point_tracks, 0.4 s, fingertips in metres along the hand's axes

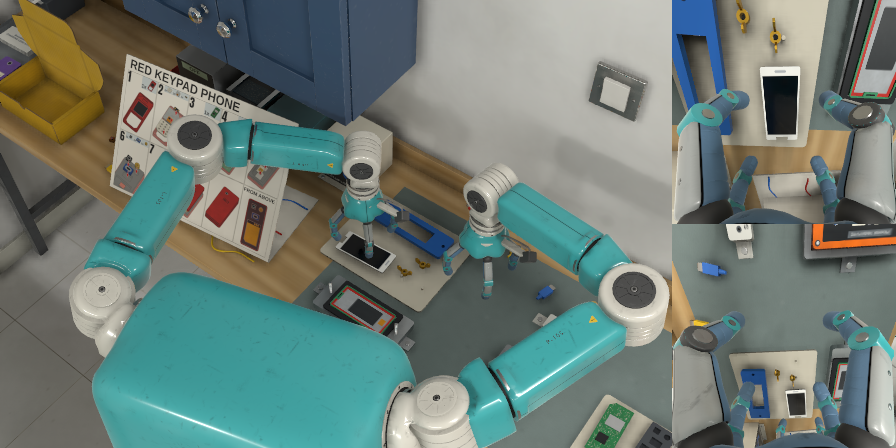R 259 78 1573, 5 62 78, -100 7 0, 99, tips 0 -56 123, 56 0 123, 0 56 123, -56 0 123. L 55 15 1705, 4 62 78, 15 77 -62, 90, tips 0 52 123, 51 0 123, 0 -51 123, -51 0 123. Base. Camera 1426, -4 -63 -78
0: (485.4, 225.0, 1.479)
1: (512.4, 264.1, 1.573)
2: (446.5, 268.9, 1.572)
3 thumb: (0.000, -0.056, 0.123)
4 index: (0.056, 0.000, 0.123)
5 middle: (0.000, 0.056, 0.123)
6 ring: (-0.056, 0.000, 0.123)
10: (362.1, 190.3, 1.611)
11: (368.2, 252.8, 1.671)
12: (358.5, 209.1, 1.739)
13 thumb: (0.000, 0.052, 0.123)
14 index: (0.051, 0.000, 0.123)
15 middle: (0.000, -0.051, 0.123)
16 ring: (-0.051, 0.000, 0.123)
base: (0.000, 0.000, 0.000)

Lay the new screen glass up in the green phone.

0: (484.9, 223.9, 1.482)
1: (511.7, 263.1, 1.575)
2: (446.3, 267.9, 1.575)
10: (361.9, 189.6, 1.615)
11: (367.9, 252.1, 1.674)
12: (358.2, 208.6, 1.743)
13 thumb: (0.000, 0.051, 0.123)
14 index: (0.052, 0.000, 0.123)
15 middle: (0.000, -0.052, 0.123)
16 ring: (-0.052, 0.000, 0.123)
base: (0.000, 0.000, 0.006)
